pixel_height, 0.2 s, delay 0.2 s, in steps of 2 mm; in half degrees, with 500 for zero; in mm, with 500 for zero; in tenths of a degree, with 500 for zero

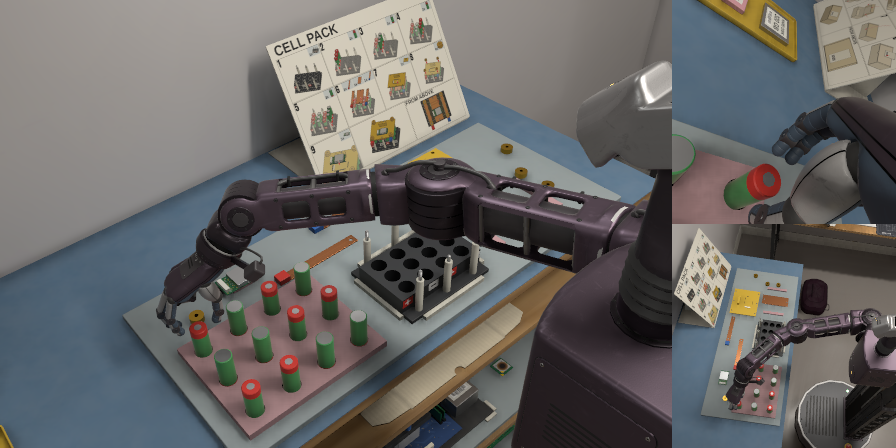R -238 760 688, 0 100 0, -95 0 -30, 41, tips 13 12 105, 20 65 105, 5 67 105, -8 34 56, -18 33 50. Base. Camera 1708, -3 65 76, 100 4 0

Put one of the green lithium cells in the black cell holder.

R197326468500500500482t500517497i499492499m500491498r500500498l501500499 B500500500
